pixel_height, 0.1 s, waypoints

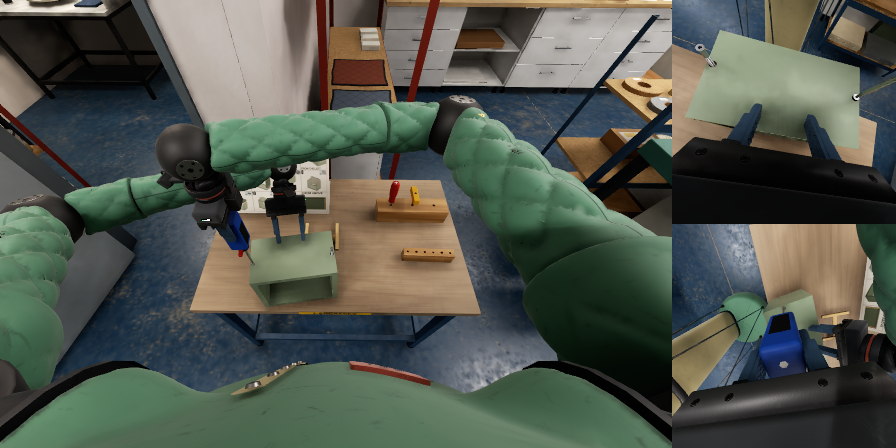R -231 478 327, 0 100 0, -3 0 100, 42. L -131 644 404, 9 76 -65, -99 0 -14, 60. Base. Head 0 54. Camera 859, 0 82 58, 100 0 0

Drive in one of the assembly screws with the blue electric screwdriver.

R232227377500505501460 L290240205503500501500 B500500500 E499499
